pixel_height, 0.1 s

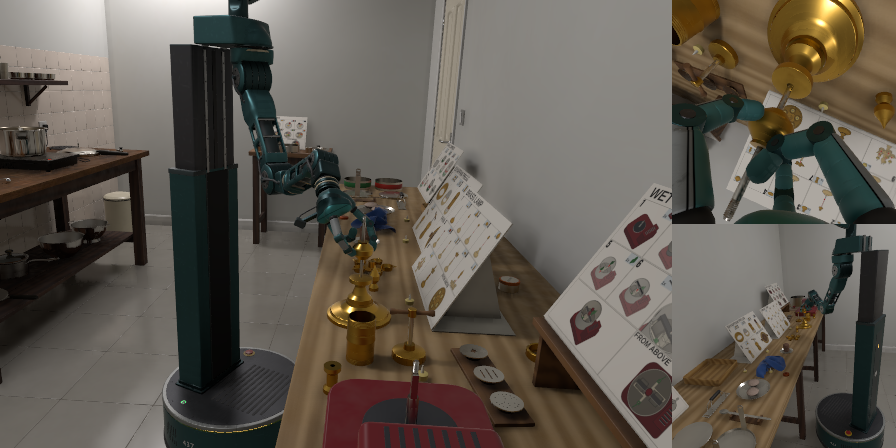R 63 374 1127, 48 84 -26, 32 11 94, 43, tips 0 -30 143, -19 -11 99, -32 19 156. Base. Camera 535, 1 26 96, 100 -4 0

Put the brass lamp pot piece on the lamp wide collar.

R355260136500500500485t500507497i500500500m513493496 B500500500
